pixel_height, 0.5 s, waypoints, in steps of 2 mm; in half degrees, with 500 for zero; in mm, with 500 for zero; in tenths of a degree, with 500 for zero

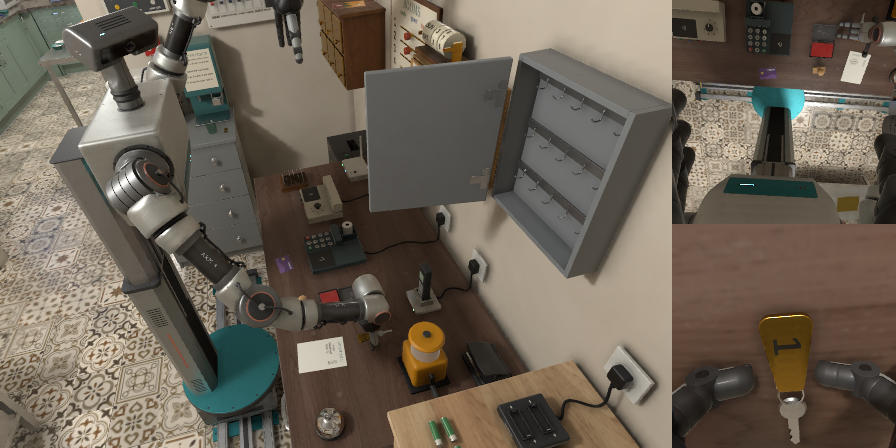R 14 1131 757, 0 100 1, -23 -1 97, 37, tips 0 -28 128, 23 102 130, 0 27 130, -23 101 130. L -134 319 1077, 0 100 0, 23 0 -97, 126, tips 0 76 145, 23 -74 147, 0 -74 147, -23 -74 147. Base. Camera 1861, -5 65 76, 100 8 0

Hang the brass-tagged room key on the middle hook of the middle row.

R369337364499500500475t500512500i500501500m500486500r500501499 L293047771500500500500
